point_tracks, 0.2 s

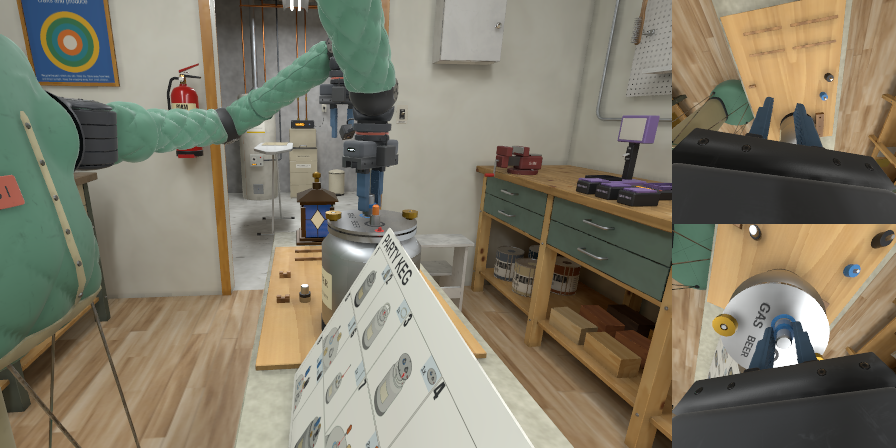R 65 -40 740, -1 96 28, 70 -19 69, 26. L 16 -238 997, -1 96 27, 96 9 -27, 30. Base. Camera 1189, 1 -96 -27
0: (370.8, 139.7, 0.706)
1: (360.9, 204.4, 0.724)
2: (375.8, 200.8, 0.756)
10: (341.8, 83.9, 0.964)
11: (350.1, 132.6, 0.990)
12: (331.9, 132.2, 1.004)
base: (0.000, 0.000, 0.000)

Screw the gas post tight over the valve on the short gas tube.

0: (370.5, 139.3, 0.706)
1: (363.6, 202.6, 0.737)
2: (373.1, 202.0, 0.742)
10: (341.8, 83.8, 0.964)
11: (350.2, 132.6, 0.990)
12: (332.0, 132.1, 1.003)
